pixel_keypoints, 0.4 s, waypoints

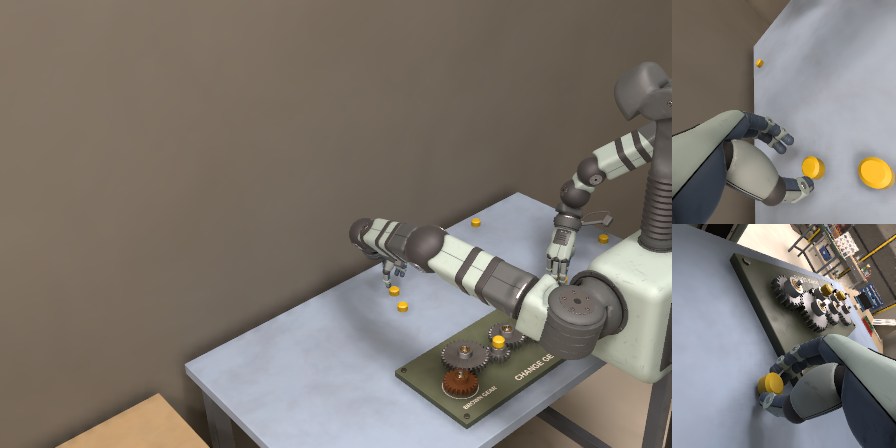R 540 127 2014, 6 86 51, -51 47 -72, 18, tips 13 22 104, 20 54 106, 5 53 105, -8 34 53. L 139 129 2012, 7 85 52, -54 47 -69, 39, tips 13 -13 104, 20 -65 105, 5 -65 105, -8 -34 55. Base. Camera 1209, -6 -85 -52

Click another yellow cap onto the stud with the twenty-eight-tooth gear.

R723509477721570475717578481t501515496i499493497m499492497r500500497 L555516500551587501562570499t500500500i500500500m500500500r500500499 B501500500
